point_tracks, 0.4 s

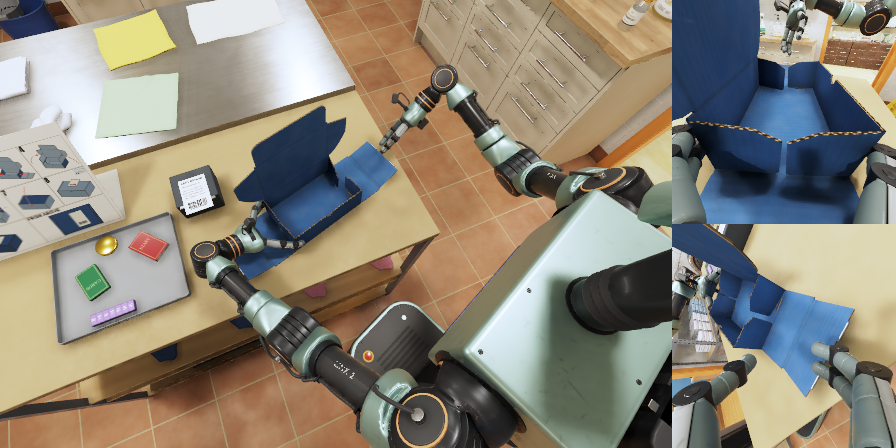R 149 -235 987, -62 65 44, 20 -41 89, 60, tips 0 -39 145, 12 38 147, -12 38 146. L -150 -9 936, 71 -42 57, 65 70 -30, 126, tips 0 87 137, 12 -88 137, -12 -86 138. Base. Camera 1780, 2 -41 -91
0: (413.3, 113.1, 0.934)
1: (383.7, 147.7, 0.951)
2: (385.3, 142.3, 1.022)
3: (0.000, -0.039, 0.145)
4: (0.012, 0.038, 0.147)
5: (-0.012, 0.038, 0.146)
10: (246.4, 238.3, 0.868)
11: (298.4, 238.1, 0.914)
12: (267.7, 202.4, 0.958)
13: (0.000, 0.087, 0.137)
14: (0.012, -0.088, 0.137)
15: (-0.012, -0.086, 0.138)
base: (0.000, 0.000, 0.000)

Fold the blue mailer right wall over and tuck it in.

0: (409.1, 119.1, 0.960)
1: (379.4, 152.1, 0.986)
2: (390.1, 152.2, 1.052)
4: (0.012, 0.037, 0.147)
5: (-0.012, 0.039, 0.146)
10: (244.3, 237.2, 0.870)
11: (296.1, 236.8, 0.917)
12: (265.5, 201.6, 0.961)
13: (0.000, 0.069, 0.145)
14: (0.012, -0.081, 0.141)
15: (-0.012, -0.064, 0.147)
